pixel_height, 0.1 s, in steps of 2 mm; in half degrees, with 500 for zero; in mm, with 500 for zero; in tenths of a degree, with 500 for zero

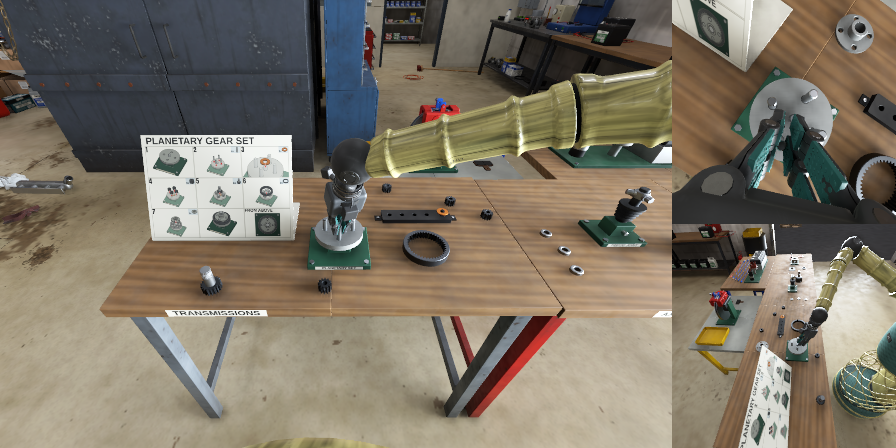R 5 479 580, -12 93 34, 95 1 31, 10. Base. Camera 1449, 0 64 77, 100 0 0

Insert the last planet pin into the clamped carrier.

R337224482500504500490 B500500500
